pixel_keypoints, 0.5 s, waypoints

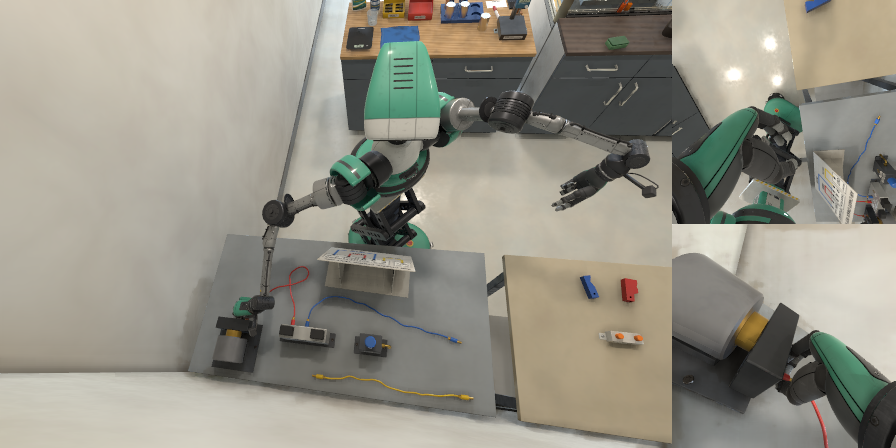R -372 386 1309, -1 51 86, -99 -12 6, 9, tips 10 33 124, 23 57 126, 6 58 125, -10 43 56, -22 42 51. L 704 -62 992, -77 50 40, -53 -13 -84, 29, tips 15 -25 125, 24 -69 126, 7 -69 126, -10 -40 66, -21 -39 59. Base. Camera 1355, -11 -42 -90

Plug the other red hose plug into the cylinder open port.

R403626500416638500406637500t501493500i501508500m500507500r500499501l501499501 L762438500721468504720471496t500500500i500500500r500500500l500500500 B500500500
